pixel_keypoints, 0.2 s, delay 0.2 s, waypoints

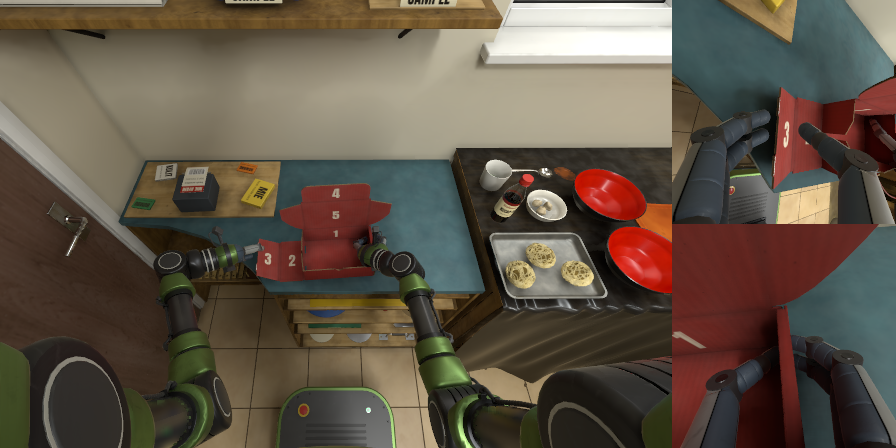R 104 50 1007, -3 -31 95, 100 -5 1, 3, tips 0 -8 143, 12 12 145, -12 12 145. L -247 81 939, 40 -4 92, 87 -32 -39, 31, tips 0 25 145, 12 -23 146, -12 -24 147. Base. Head 0 57. Camera 906, 0 -54 -84

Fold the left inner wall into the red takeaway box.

R536548513528524510533523510t500522486i500480490m500482492 L391546506424535508413541504t500500500i500500500m500500500 B500500500 E501502
